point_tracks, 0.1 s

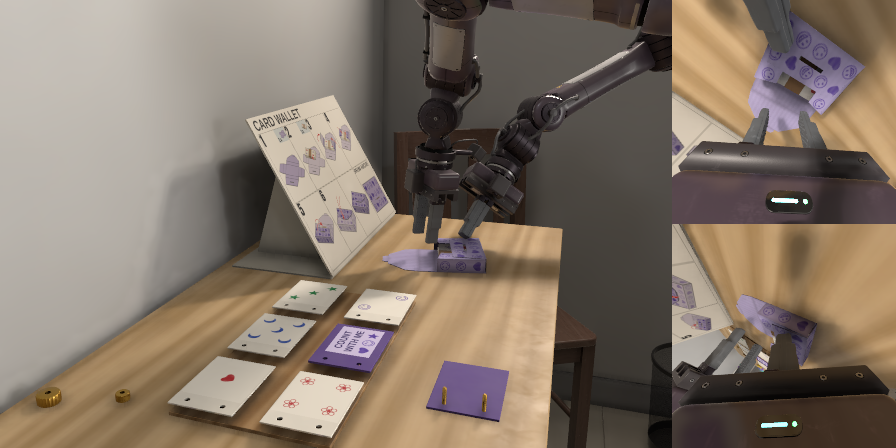R 244 13 1196, -53 81 -26, 82 57 9, 0. L 160 14 1151, -8 94 32, 33 33 -89, 42. Base. Camera 406, -1 -96 -29
0: (495.5, 179.2, 1.227)
1: (461.3, 226.9, 1.195)
2: (469.9, 233.0, 1.196)
10: (432.7, 165.6, 1.113)
11: (432.1, 236.4, 1.124)
12: (416.6, 224.9, 1.178)
base: (0.000, 0.000, 0.000)

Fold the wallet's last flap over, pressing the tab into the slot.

0: (495.5, 179.9, 1.227)
1: (461.4, 227.8, 1.195)
2: (470.0, 233.8, 1.197)
10: (424.7, 166.6, 1.113)
11: (417.1, 233.6, 1.143)
12: (406.5, 227.8, 1.164)
